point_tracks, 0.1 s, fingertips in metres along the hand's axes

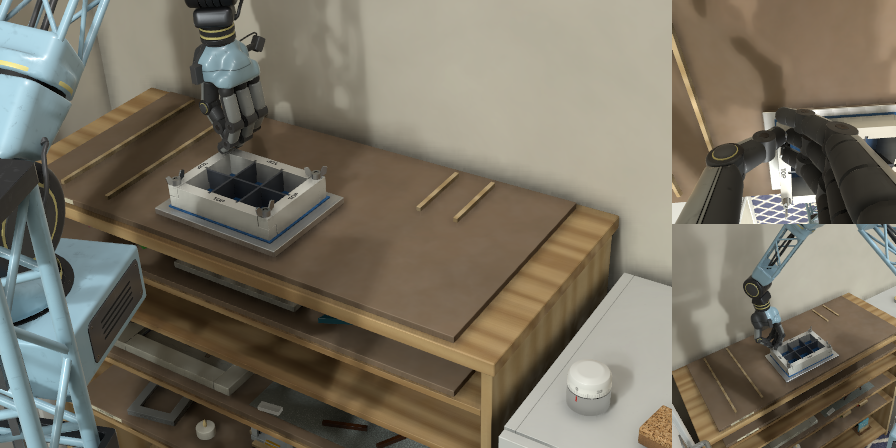R -181 -157 1958, 8 85 52, 74 29 -61, 0, tips 0 -9 175, 30 -2 173, 0 11 178, -30 7 177. Camera 1010, -6 -84 -54
0: (222.2, 70.0, 1.896)
1: (227.6, 131.9, 1.964)
2: (235.5, 134.7, 1.952)
3 thumb: (0.000, -0.009, 0.175)
4 index: (0.030, -0.002, 0.173)
5 middle: (0.000, 0.011, 0.178)
6 ring: (-0.030, 0.007, 0.177)

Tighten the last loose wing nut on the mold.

0: (225.2, 70.0, 1.891)
1: (232.3, 131.7, 1.960)
2: (235.8, 136.1, 1.944)
3 thumb: (0.000, 0.012, 0.163)
5 middle: (0.000, -0.006, 0.171)
6 ring: (-0.030, -0.003, 0.173)
